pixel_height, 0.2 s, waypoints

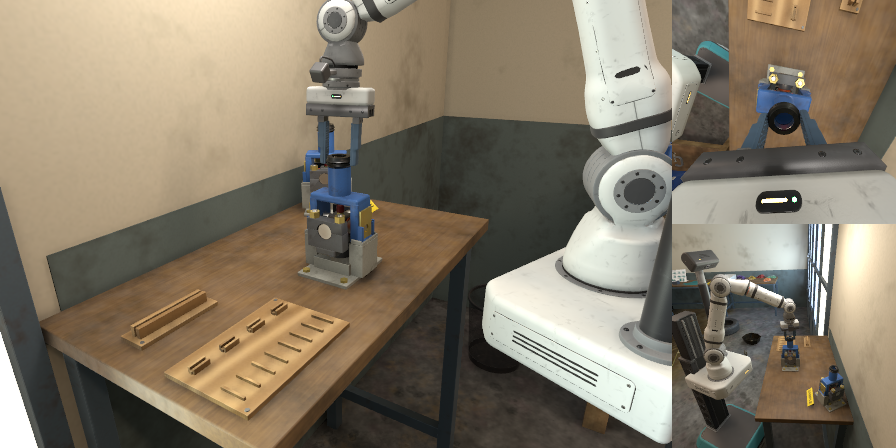R 3 186 823, -4 100 -6, -95 -2 31, 45. Base. Camera 407, -1 36 93, 100 2 0

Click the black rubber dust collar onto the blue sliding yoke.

R338157221499500499515 B500500500
